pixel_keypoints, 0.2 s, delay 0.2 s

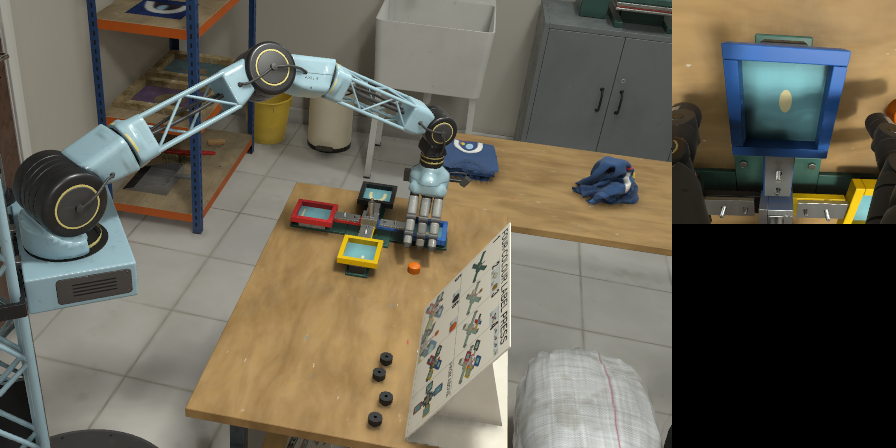R 228 -1 2074, -6 86 51, -18 50 -85, 152, tips 0 -89 177, 30 118 163, 0 88 179, -30 122 160. Base. Camera 1117, 7 -85 -52

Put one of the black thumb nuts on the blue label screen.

R592430496588469494584514497t500504498i500507495m500494500r500503497 B500500500
